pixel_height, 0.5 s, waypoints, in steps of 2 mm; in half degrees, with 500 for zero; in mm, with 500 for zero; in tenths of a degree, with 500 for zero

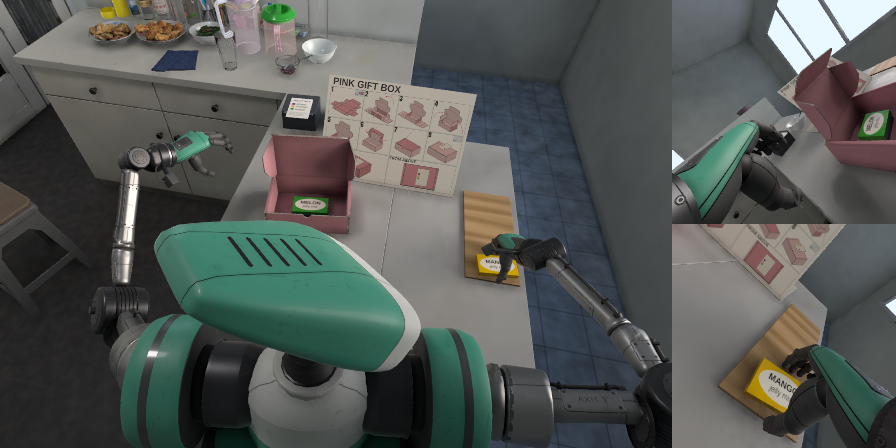R 436 848 586, 0 100 1, 11 -1 99, 76, tips 15 1 125, 21 92 125, 4 92 125, -12 92 121, -27 90 109. L -294 710 812, 38 84 38, -60 54 -59, 65, tips 15 -7 124, 21 -87 125, 4 -87 125, -13 -88 122, -27 -88 110. Base. Camera 1672, 2 76 64, 100 -2 0

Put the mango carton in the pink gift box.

R496263412500500500474t500513500i500485500m500485500r500485500l499489500 L219160481500500500501t500500500i500500500m500500500r500500500l500498499 B500500500
